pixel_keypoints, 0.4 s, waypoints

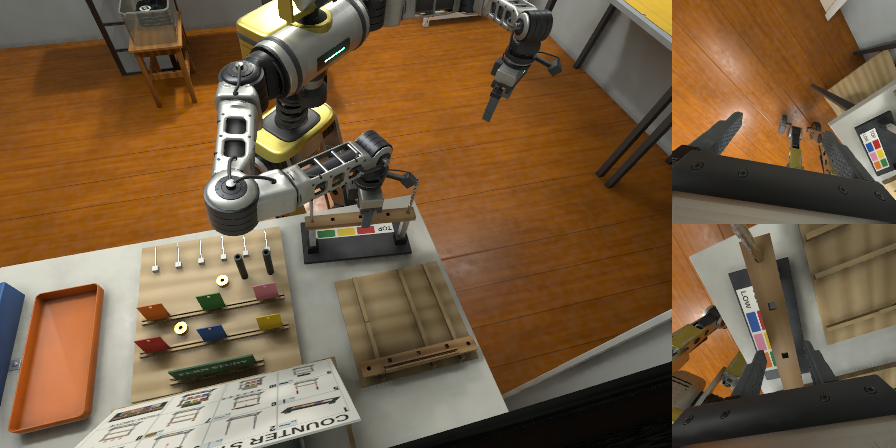R 67 -26 920, -2 56 83, 13 82 -56, 51. L 425 -315 1010, -3 56 82, -62 64 -46, 110. Base. Camera 898, 3 -56 -83

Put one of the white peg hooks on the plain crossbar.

R528401497522442491525466504 L678259500
